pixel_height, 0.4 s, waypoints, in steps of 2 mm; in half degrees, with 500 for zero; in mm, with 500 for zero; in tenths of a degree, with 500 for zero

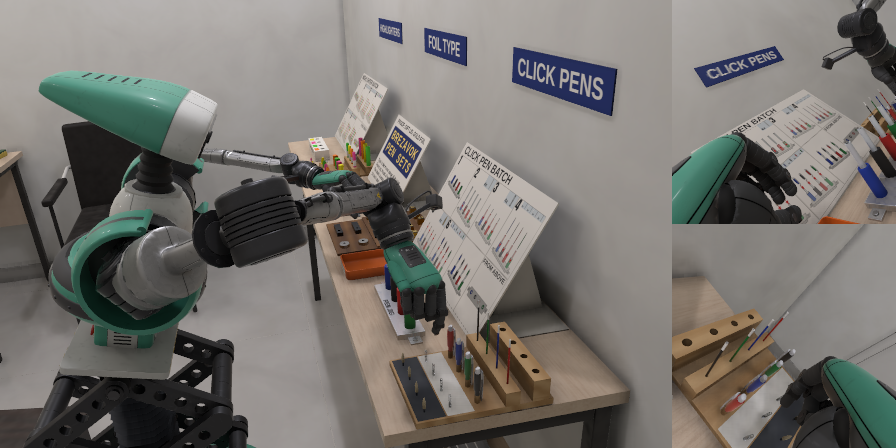R 108 546 824, -1 100 -1, 46 0 -89, 29, tips 15 16 124, 15 76 125, 6 44 74, -10 40 66, -22 39 60. L 7 507 1245, 51 74 -44, -63 67 39, 8, tips 15 -35 125, 21 -58 125, 4 -59 126, -12 -59 122, -28 -61 110. Base. Camera 1446, -3 40 92, 100 8 0

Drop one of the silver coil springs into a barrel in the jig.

R425329440500500500492t500505500i500496500m500500500r500500499l500500500 L356210470500500500501t500500500i500501501m500500500r500500500l500500500 B500500500
